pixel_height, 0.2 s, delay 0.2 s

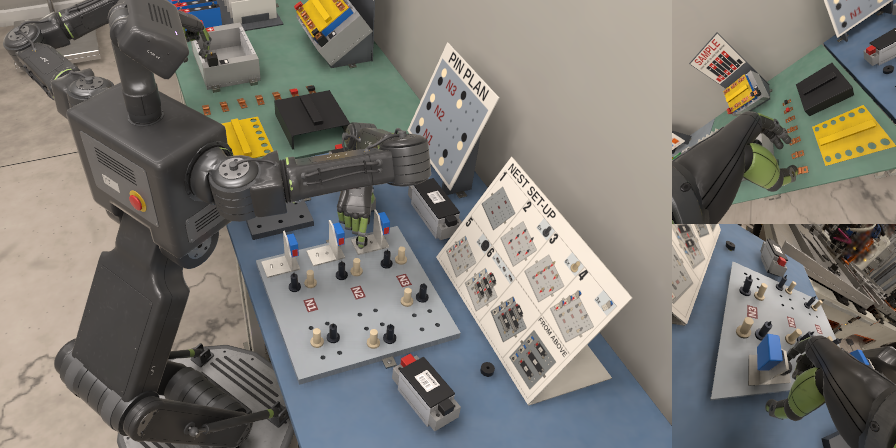R 63 1147 1189, 6 100 -2, -19 -1 -98, 44, tips 15 8 124, 15 90 125, 7 43 74, -10 40 66, -21 39 60. L -384 954 1669, 1 100 -1, -86 0 -50, 34, tips 15 -23 124, 24 -72 125, 6 -71 125, -10 -40 66, -21 -39 59. Base. Camera 1174, 0 69 73, 100 0 0

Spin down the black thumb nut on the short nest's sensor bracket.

R356222031500500500497t500500500i500493500m500500500r500500500l500500500 L192054220500500500501t500500500i500500500m500500500r500500500l500500500 B500500500
